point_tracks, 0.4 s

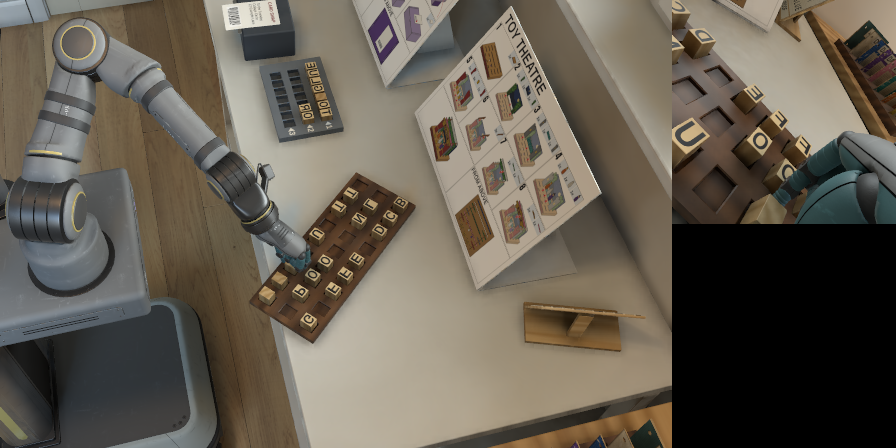R -77 69 1408, -3 54 84, 83 49 -28, 9, tips 13 24 104, 14 54 105, 5 37 58. Base. Camera 1255, 3 -54 -84
0: (289.6, 225.6, 1.307)
1: (284.4, 257.9, 1.412)
2: (297.6, 266.1, 1.404)
3: (0.013, 0.024, 0.104)
4: (0.014, 0.054, 0.105)
5: (0.005, 0.037, 0.058)
base: (0.000, 0.000, 0.000)

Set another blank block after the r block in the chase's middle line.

0: (290.1, 201.9, 1.294)
1: (287.1, 238.8, 1.397)
2: (296.7, 243.9, 1.391)
3: (0.014, 0.034, 0.102)
4: (0.015, 0.045, 0.102)
5: (0.005, 0.037, 0.055)
